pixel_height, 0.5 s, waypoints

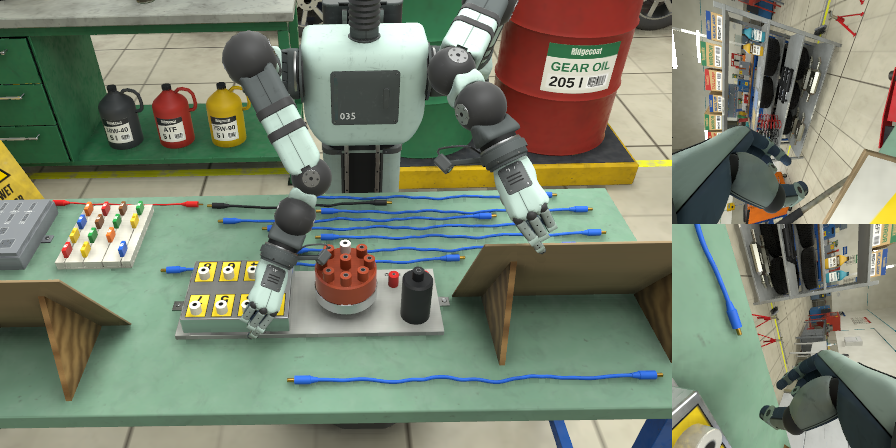R -160 772 689, -50 87 -6, 1 -7 -100, 15, tips 13 20 105, 13 58 106, 6 37 62, -8 34 55. L 270 548 642, 50 87 -5, -1 6 100, 14, tips 13 -20 104, 13 -58 105, 6 -36 62, -9 -34 55. Base. Camera 856, -1 63 78, 100 2 0

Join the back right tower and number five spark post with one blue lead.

R253323085500500500499t500500500i500500500m500500499r500500500 L535236310500500500501t500500500i500500500m500500500r500500500 B508500500
